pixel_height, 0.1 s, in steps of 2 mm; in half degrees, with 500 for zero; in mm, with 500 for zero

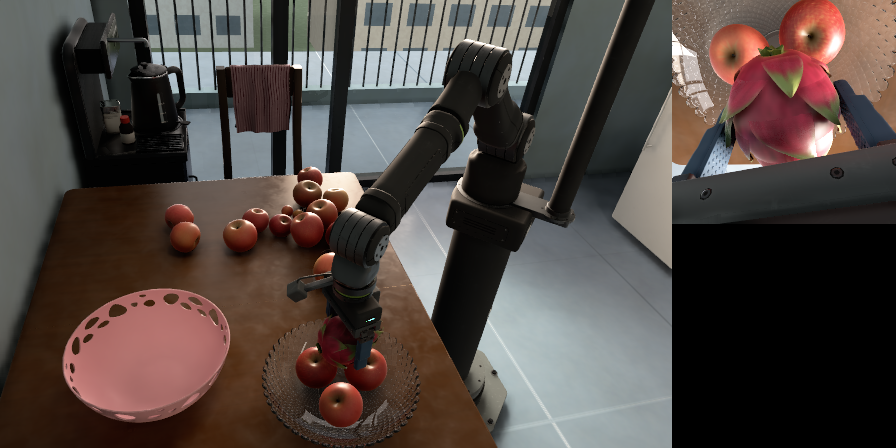R 66 677 600, 0 100 0, -47 0 88, 88. Camera 1569, 4 58 81, 100 -7 0

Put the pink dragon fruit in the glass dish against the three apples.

R346347439499497500498
